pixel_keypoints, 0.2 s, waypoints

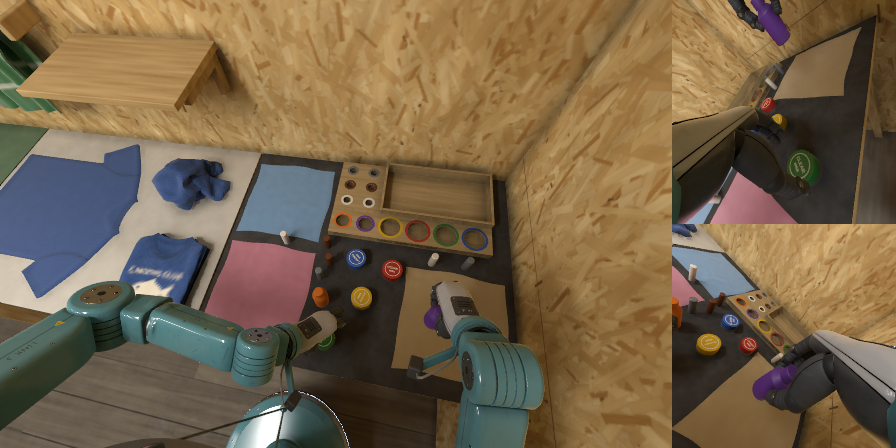R 192 168 566, 6 47 88, 11 -88 47, 28, tips 15 24 124, 22 68 126, 4 65 125. L -26 249 676, 6 47 88, -75 60 -27, 71, tips 15 -4 125, 21 -90 125, 4 -90 125. Base. Camera 781, -6 -47 -88

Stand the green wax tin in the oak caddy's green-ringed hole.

R620608500602647506601620494t502519495i499486496m500494498 L481652519470689515503644517t500500500i500500501m500500500
